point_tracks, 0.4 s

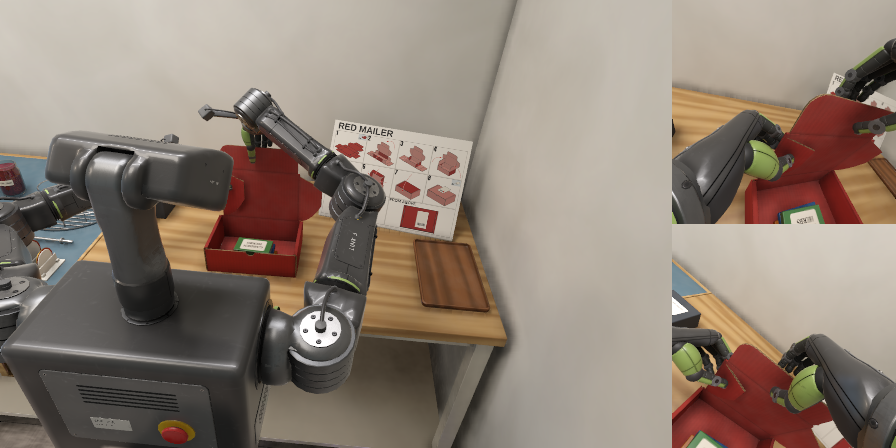R -212 -183 1101, -10 68 73, -8 -73 67, 31, tips 15 23 124, 20 69 125, 4 69 125, -13 70 122, -27 69 110. L -287 -106 1150, 82 46 34, 2 58 -82, 1, tips 16 -37 123, 22 -53 125, 4 -54 124, -12 -56 121, -27 -53 109. Base. Camera 1587, 7 -82 -57
0: (249.8, 110.6, 1.014)
1: (251.6, 157.7, 1.084)
2: (252.6, 145.3, 1.119)
3: (0.015, 0.023, 0.124)
4: (0.020, 0.069, 0.125)
5: (0.004, 0.069, 0.125)
6: (-0.013, 0.070, 0.122)
7: (-0.027, 0.069, 0.110)
10: (185.2, 160.7, 1.110)
11: (226.7, 185.5, 1.141)
12: (228.3, 181.4, 1.159)
13: (0.016, -0.037, 0.123)
14: (0.022, -0.053, 0.125)
15: (0.004, -0.054, 0.124)
16: (-0.012, -0.056, 0.121)
17: (-0.027, -0.053, 0.109)
base: (0.000, 0.000, 0.000)

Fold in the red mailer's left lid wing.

0: (250.0, 109.5, 1.012)
1: (251.7, 157.9, 1.079)
2: (252.8, 143.4, 1.119)
3: (0.015, 0.019, 0.124)
4: (0.021, 0.074, 0.125)
5: (0.004, 0.074, 0.125)
6: (-0.013, 0.075, 0.122)
7: (-0.027, 0.077, 0.109)
10: (185.2, 160.7, 1.110)
11: (226.8, 185.4, 1.142)
12: (228.2, 181.6, 1.159)
13: (0.015, -0.051, 0.118)
14: (0.020, -0.042, 0.120)
15: (0.004, -0.049, 0.122)
